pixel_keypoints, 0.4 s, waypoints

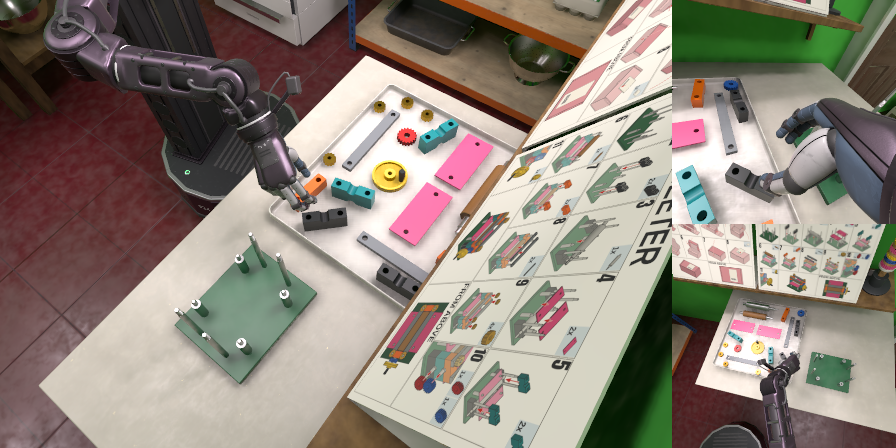R -49 -62 787, 46 38 80, 12 87 -48, 44, tips 13 10 105, 20 66 106, 5 68 105, -8 34 56, -18 33 50. Base. Camera 802, -4 -48 -88

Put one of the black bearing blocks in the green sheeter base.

R435422568471450555475488564t500506500i500496500m500493500r500500499l500500500
